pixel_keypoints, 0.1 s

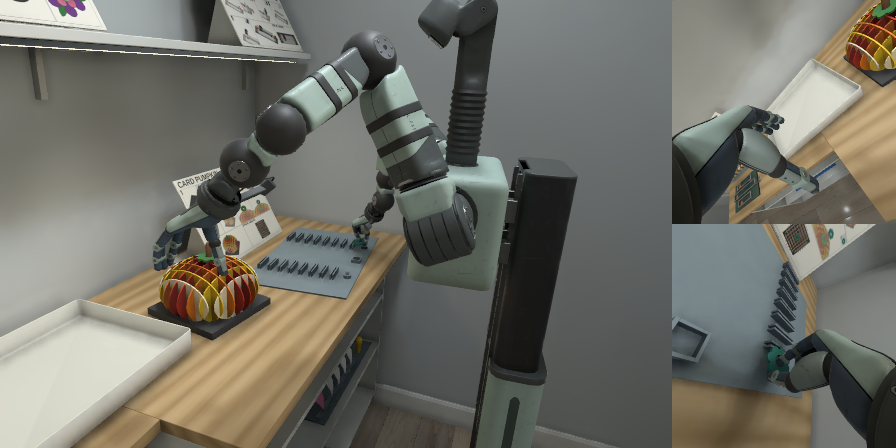R 93 58 1630, 14 86 50, -74 -25 63, 1, tips 12 29 105, 14 49 106, 5 37 54, -8 35 48. L -225 66 756, -4 95 31, 96 12 -24, 81, tips 13 10 103, 18 -89 104, 3 -89 105, -11 -90 102. Base. Camera 607, 4 -95 -31

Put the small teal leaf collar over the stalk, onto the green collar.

R522478500527523502524523498t501509497i501491497m500500500r500500500 L355451500 B500500500
